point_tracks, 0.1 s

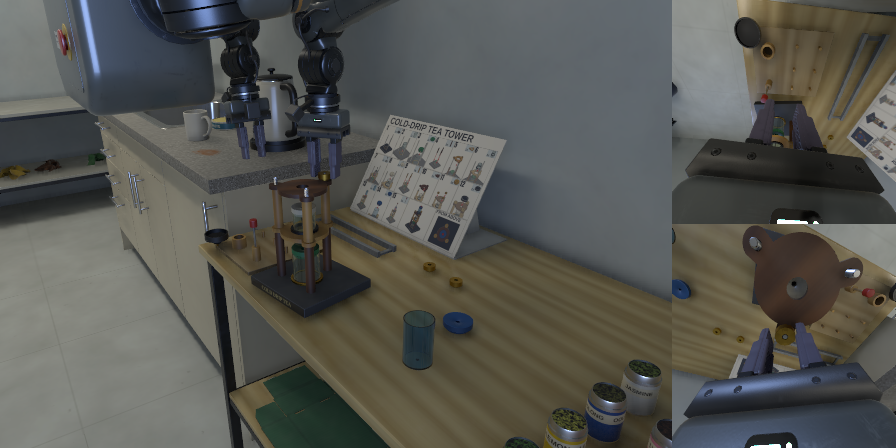R -22 -108 1063, 3 93 38, -91 -13 39, 34. L -194 -168 1228, 11 97 23, 88 -20 43, 28. Base. Camera 1312, -2 -93 -38
0: (321.9, 110.7, 1.018)
1: (336.1, 171.1, 1.053)
2: (312.3, 168.7, 1.074)
10: (245.0, 99.8, 1.201)
11: (262.2, 150.4, 1.239)
12: (242.7, 153.3, 1.218)
base: (0.000, 0.000, 0.000)

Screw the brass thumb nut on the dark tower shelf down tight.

0: (321.7, 110.6, 1.018)
1: (336.4, 170.7, 1.055)
2: (311.7, 168.9, 1.071)
